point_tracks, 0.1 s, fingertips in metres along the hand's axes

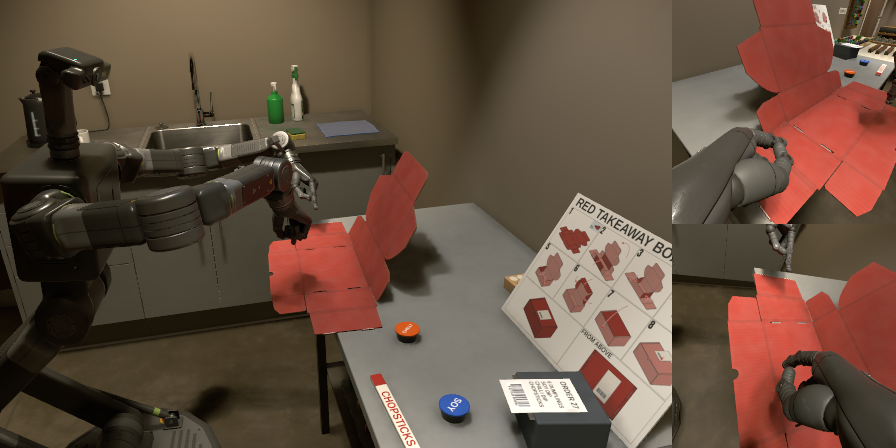R -127 57 1305, -17 94 28, 53 -15 84, 0, tips 32 78 94, 29 110 121, 5 40 64, -10 38 59, -22 37 54. L -111 -55 1636, -18 96 -22, -94 -11 31, 0, tips 33 -79 95, 28 -107 124, 5 -40 65, -10 -36 62, -22 -37 56. Base. Camera 1530, -3 -92 -40
0: (289.4, 198.8, 1.271)
1: (279.4, 247.6, 1.296)
2: (284.5, 246.0, 1.313)
3 thumb: (0.032, 0.078, 0.094)
4 index: (0.029, 0.110, 0.121)
5 middle: (0.005, 0.040, 0.064)
6 ring: (-0.010, 0.038, 0.059)
7 little: (-0.022, 0.037, 0.054)
10: (305.8, 167.0, 1.662)
11: (294.9, 204.2, 1.639)
12: (301.1, 204.8, 1.633)
13 thumb: (0.033, -0.079, 0.095)
14 index: (0.028, -0.107, 0.124)
15 middle: (0.005, -0.040, 0.065)
16 ring: (-0.010, -0.036, 0.062)
17 little: (-0.022, -0.037, 0.056)
base: (0.000, 0.000, 0.000)

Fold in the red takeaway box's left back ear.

0: (303.2, 198.5, 1.281)
1: (291.9, 247.1, 1.302)
2: (296.6, 245.8, 1.319)
5 middle: (0.005, 0.039, 0.064)
6 ring: (-0.010, 0.037, 0.058)
10: (305.9, 167.0, 1.662)
11: (295.0, 204.2, 1.639)
12: (301.2, 204.9, 1.633)
13 thumb: (0.033, -0.078, 0.095)
14 index: (0.029, -0.110, 0.121)
16 ring: (-0.010, -0.037, 0.059)
17 little: (-0.022, -0.038, 0.055)
